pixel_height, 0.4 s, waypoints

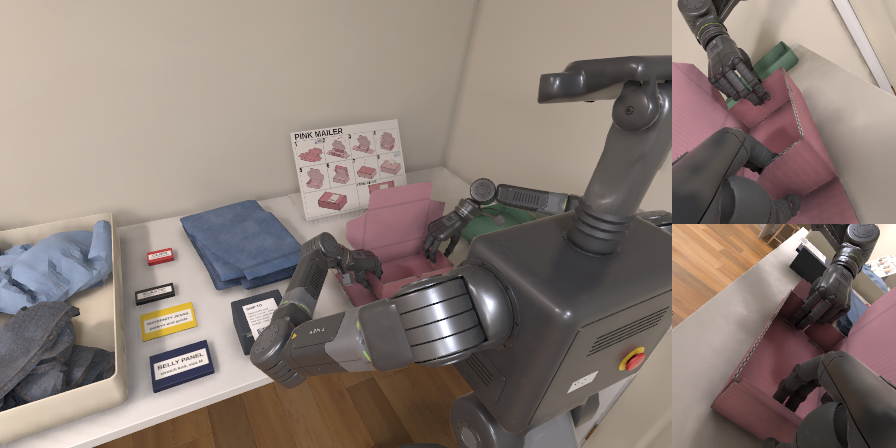R 336 738 920, -5 100 -2, -92 -5 -38, 31, tips 15 24 124, 23 69 125, 6 70 125, -10 43 72, -22 39 57. L 132 771 826, 23 96 12, -86 26 -43, 0, tips 18 -42 123, 25 -53 126, 8 -54 126, -10 -42 56, -21 -41 51. Base. Camera 791, 3 57 82, 100 -5 0

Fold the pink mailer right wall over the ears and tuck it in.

R438256051500500500501t500500500i500500500m500500500r501497495l500500502 L369288006497500500500t502473487i495518491m497515491r500500500l500500501 B500500500
